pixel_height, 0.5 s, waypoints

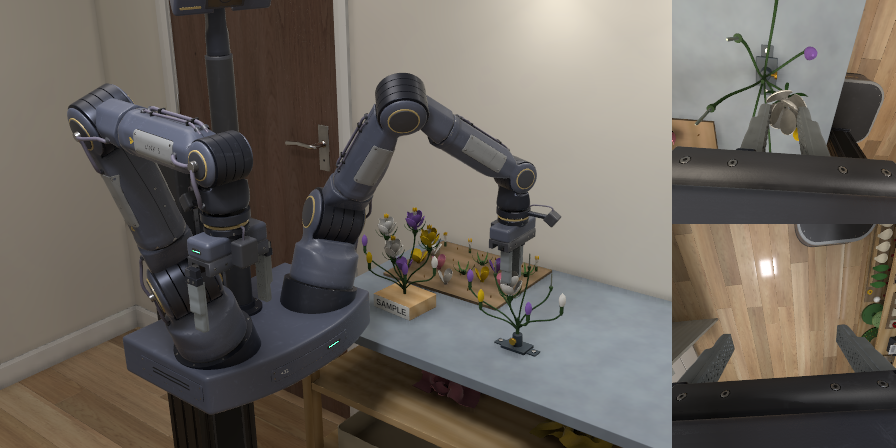R -170 558 1127, 0 100 0, 67 0 74, 110. L 340 779 1681, 0 100 0, -66 0 -75, 28. Base. Camera 973, -1 36 93, 100 4 0

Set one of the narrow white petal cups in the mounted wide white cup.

R233306415500500500500 L510274191500500500499 B500500500
